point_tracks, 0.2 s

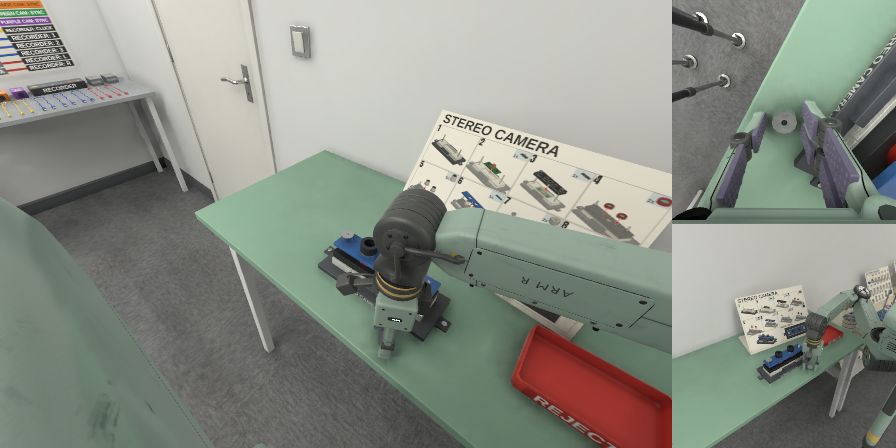R 86 191 476, 0 76 64, 19 -63 75, 40. Base. Camera 477, 0 -76 -64
0: (394.8, 292.5, 0.399)
1: (384.2, 352.0, 0.454)
2: (386.2, 319.4, 0.499)
base: (0.000, 0.000, 0.000)

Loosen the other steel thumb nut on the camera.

0: (396.6, 284.6, 0.387)
1: (381.9, 345.7, 0.444)
2: (390.7, 314.6, 0.486)
